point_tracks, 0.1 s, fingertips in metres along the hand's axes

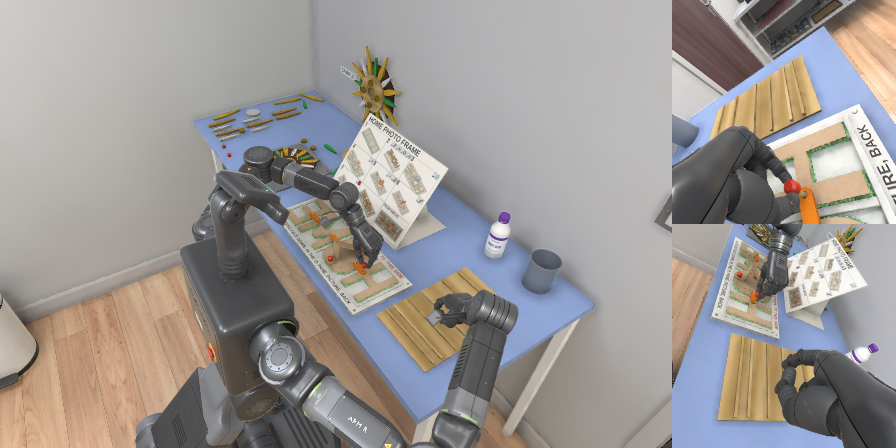R 264 244 1035, 0 75 66, -10 -66 75, 0, tips 33 78 94, 29 109 121, 5 40 64, -10 38 59, -22 38 55. L 89 120 1379, 0 75 66, -73 -45 52, 3, tips 15 -34 124, 16 -59 125, 7 -45 63, -10 -43 56, -22 -42 51. Base. Camera 1068, 0 -75 -66
0: (458.6, 295.0, 0.955)
1: (450.2, 332.0, 1.027)
2: (447.7, 324.8, 1.042)
3 thumb: (0.033, 0.078, 0.094)
4 index: (0.029, 0.109, 0.121)
5 middle: (0.005, 0.040, 0.064)
6 ring: (-0.010, 0.038, 0.059)
7 little: (-0.022, 0.038, 0.055)
10: (365.5, 233.1, 1.300)
11: (360.9, 259.8, 1.385)
12: (366.5, 263.6, 1.373)
13 thumb: (0.015, -0.034, 0.124)
14 index: (0.016, -0.059, 0.125)
15 middle: (0.007, -0.045, 0.063)
16 ring: (-0.010, -0.043, 0.056)
17 little: (-0.022, -0.042, 0.051)
base: (0.000, 0.000, 0.000)

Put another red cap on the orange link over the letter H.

0: (458.5, 294.8, 0.955)
1: (450.1, 331.9, 1.027)
2: (447.6, 324.7, 1.042)
4 index: (0.029, 0.109, 0.122)
6 ring: (-0.010, 0.037, 0.059)
10: (365.4, 233.0, 1.300)
11: (361.1, 260.0, 1.385)
12: (366.0, 263.2, 1.374)
13 thumb: (0.017, -0.050, 0.119)
14 index: (0.018, -0.045, 0.120)
16 ring: (-0.010, -0.044, 0.056)
17 little: (-0.021, -0.041, 0.051)
